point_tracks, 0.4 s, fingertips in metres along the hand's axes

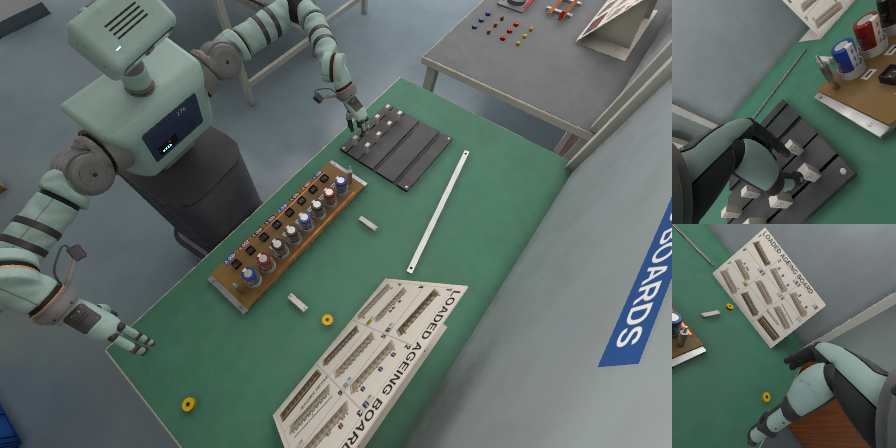R -384 197 590, 3 46 89, 84 47 -27, 81, tips 13 -10 103, 18 89 104, 3 90 105. L 67 -293 1009, 4 47 88, -76 -56 32, 14, tips 13 -21 104, 13 -57 105, 5 -37 62. Base. Camera 832, -3 -46 -89
0: (81.4, 315.8, 0.483)
1: (111.7, 313.8, 0.604)
2: (147.3, 344.4, 0.576)
3 thumb: (0.013, -0.010, 0.103)
4 index: (0.018, 0.089, 0.104)
5 middle: (0.003, 0.090, 0.105)
10: (356.9, 100.5, 0.903)
11: (351.8, 128.5, 1.014)
12: (360.1, 133.4, 1.003)
13 thumb: (0.013, -0.021, 0.104)
14 index: (0.013, -0.057, 0.105)
15 middle: (0.005, -0.037, 0.062)
base: (0.000, 0.000, 0.000)

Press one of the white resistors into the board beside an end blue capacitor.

0: (81.3, 315.8, 0.483)
1: (111.7, 313.7, 0.604)
2: (147.2, 344.3, 0.576)
10: (355.6, 106.9, 0.924)
11: (350.6, 133.5, 1.036)
12: (358.6, 138.5, 1.025)
13 thumb: (0.012, -0.021, 0.104)
15 middle: (0.006, -0.037, 0.062)
